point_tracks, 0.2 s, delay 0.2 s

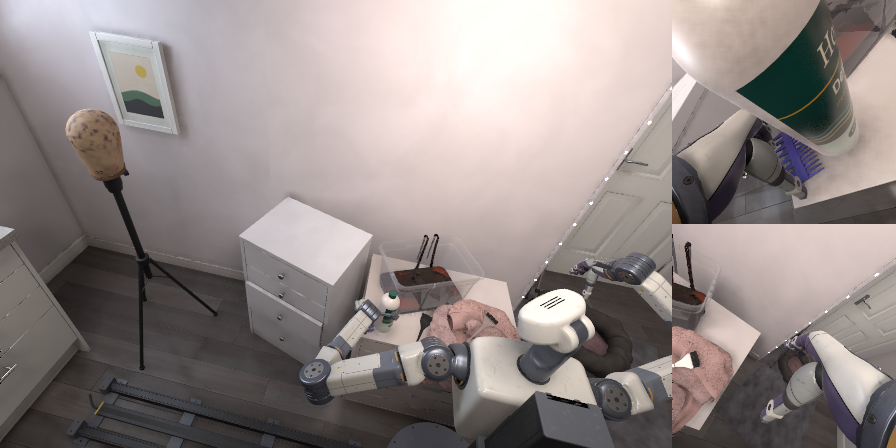R 830 204 1188, -9 75 65, 20 -63 75, 96, tips 15 -12 123, 21 106 124, 4 106 125, -13 107 122, -28 104 102. L 126 398 1459, -9 75 66, -11 65 -75, 72, tips 15 12 123, 15 -105 124, 6 -43 75, -10 -40 66, -21 -39 60. Base. Camera 1257, 9 -75 -65
0: (599.0, 258.7, 1.110)
1: (584.0, 296.2, 1.145)
2: (573.0, 270.5, 1.232)
3: (0.015, -0.012, 0.123)
4: (0.021, 0.106, 0.124)
5: (0.004, 0.106, 0.125)
6: (-0.013, 0.107, 0.122)
7: (-0.028, 0.104, 0.102)
10: (369.4, 300.8, 1.380)
11: (364.6, 327.6, 1.424)
12: (365.5, 308.9, 1.493)
13: (0.015, 0.012, 0.123)
14: (0.015, -0.105, 0.124)
15: (0.006, -0.043, 0.075)
16: (-0.010, -0.040, 0.066)
17: (-0.021, -0.039, 0.060)
base: (0.000, 0.000, 0.000)

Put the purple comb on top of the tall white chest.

10: (369.2, 302.5, 1.386)
11: (364.3, 329.2, 1.430)
12: (365.3, 310.5, 1.499)
14: (0.015, -0.106, 0.124)
16: (-0.010, -0.040, 0.067)
17: (-0.021, -0.039, 0.059)
